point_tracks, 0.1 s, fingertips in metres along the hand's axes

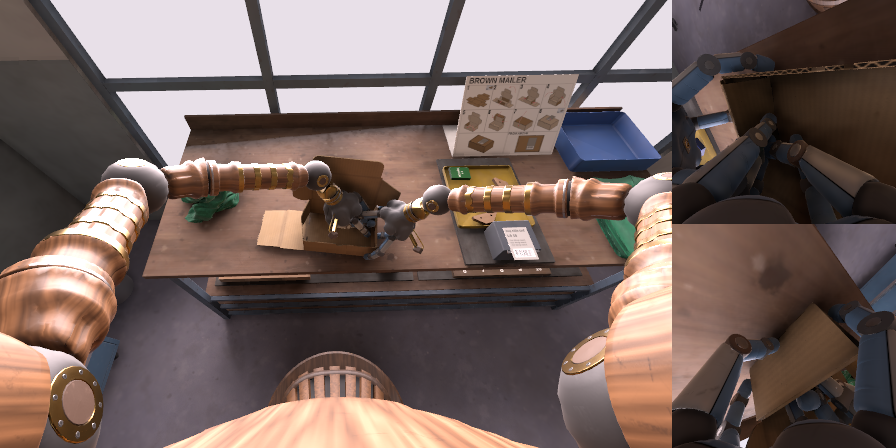R 126 29 1011, -53 33 78, -82 -42 -38, 39, tips 0 -23 180, 90 2 179, 0 36 125, -85 -1 178. L 83 17 1002, 49 53 69, -74 67 1, 0, tips 0 -27 159, 24 -6 188, -1 -34 189, -31 -4 190. Base. Head -2 59. Camera 910, 0 -52 -86
0: (395.5, 219.7, 0.918)
1: (378.0, 235.0, 1.022)
2: (364.7, 228.0, 1.000)
3 thumb: (0.000, -0.023, 0.180)
4 index: (0.090, 0.002, 0.179)
5 middle: (0.000, 0.036, 0.125)
6 ring: (-0.085, -0.001, 0.178)
10: (342.9, 208.2, 0.919)
11: (357.1, 230.0, 1.002)
12: (361.4, 226.1, 1.002)
13 thumb: (0.000, -0.027, 0.159)
14 index: (0.024, -0.006, 0.188)
15 middle: (-0.001, -0.034, 0.189)
16 ring: (-0.031, -0.004, 0.190)
base: (0.000, 0.000, 0.000)
head: (-0.031, 1.023)

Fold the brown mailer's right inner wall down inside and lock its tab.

0: (394.1, 221.9, 0.931)
1: (376.3, 236.7, 1.035)
2: (363.7, 229.8, 1.013)
3 thumb: (0.000, -0.023, 0.181)
4 index: (0.074, 0.009, 0.180)
5 middle: (0.000, 0.033, 0.132)
6 ring: (-0.081, -0.001, 0.178)
10: (343.0, 208.4, 0.920)
11: (357.2, 230.3, 1.003)
12: (361.5, 226.4, 1.003)
14 index: (0.032, -0.005, 0.189)
15 middle: (-0.001, -0.035, 0.189)
16 ring: (-0.034, -0.001, 0.190)
